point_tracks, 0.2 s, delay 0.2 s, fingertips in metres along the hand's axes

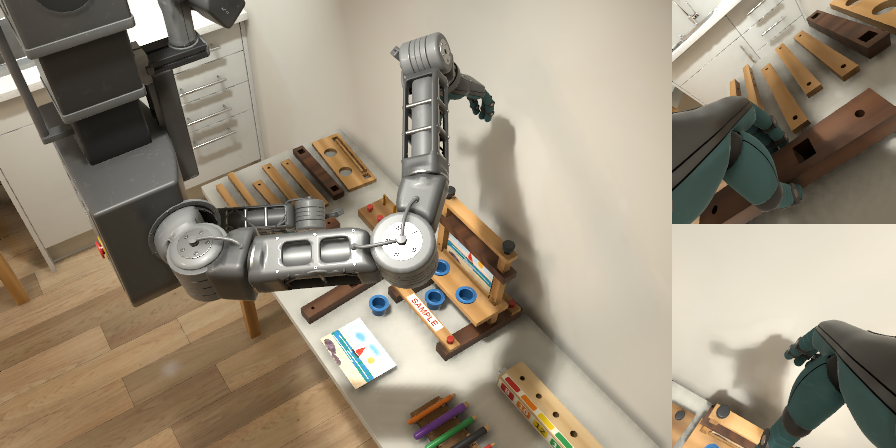R 242 -207 1307, 3 68 74, 85 -41 34, 96, tips 15 -12 123, 21 106 124, 4 106 125, -13 107 122. L -99 44 1766, 3 68 73, 54 61 -59, 33, tips 15 -22 124, 23 -71 125, 6 -71 125, -10 -43 55. Base. Camera 1366, -3 -68 -73
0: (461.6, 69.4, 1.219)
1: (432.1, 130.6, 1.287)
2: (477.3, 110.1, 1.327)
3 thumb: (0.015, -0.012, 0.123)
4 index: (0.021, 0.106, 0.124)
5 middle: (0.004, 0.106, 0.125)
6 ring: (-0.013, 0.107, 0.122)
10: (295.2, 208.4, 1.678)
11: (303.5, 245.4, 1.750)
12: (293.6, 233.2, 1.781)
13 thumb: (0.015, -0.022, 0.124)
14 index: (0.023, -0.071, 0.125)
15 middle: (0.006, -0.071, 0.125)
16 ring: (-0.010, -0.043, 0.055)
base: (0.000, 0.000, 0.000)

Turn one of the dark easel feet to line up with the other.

0: (461.6, 69.4, 1.219)
1: (432.1, 130.6, 1.287)
2: (477.3, 110.0, 1.327)
10: (294.9, 211.5, 1.687)
11: (301.9, 246.2, 1.764)
12: (294.0, 237.7, 1.785)
13 thumb: (0.016, -0.036, 0.121)
14 index: (0.023, -0.064, 0.123)
15 middle: (0.006, -0.064, 0.123)
